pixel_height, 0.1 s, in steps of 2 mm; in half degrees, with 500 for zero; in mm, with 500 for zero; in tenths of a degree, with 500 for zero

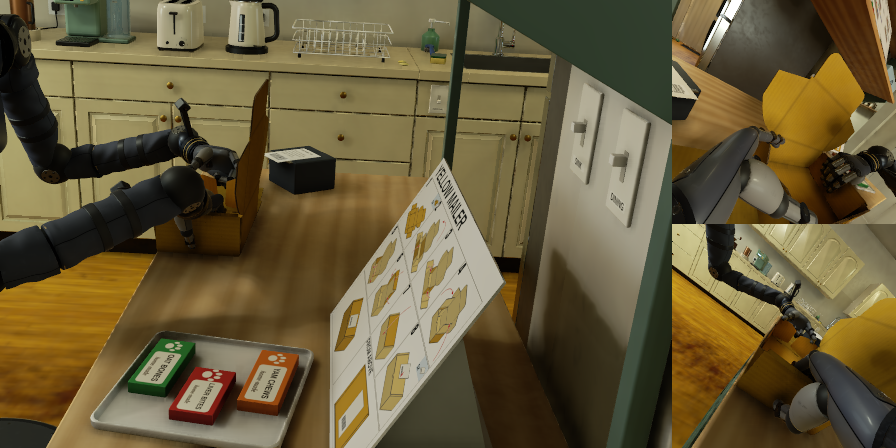R -229 535 1305, 1 94 34, 2 -34 94, 16, tips 15 34 122, 20 65 126, 4 66 125, -12 66 121, -28 66 109. L -223 489 1526, -2 22 -97, -99 10 5, 96, tips 24 12 123, 24 -105 125, 10 -106 125, -10 -41 66, -21 -39 59. Base. Camera 1425, 2 35 94, 100 -5 0

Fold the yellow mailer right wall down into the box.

R193235446497503499496t500499500i500501500m500501500r500501500l500501500 L213181463501500500493t490491501i500506501m496504500r500500500l500500500 B500500500
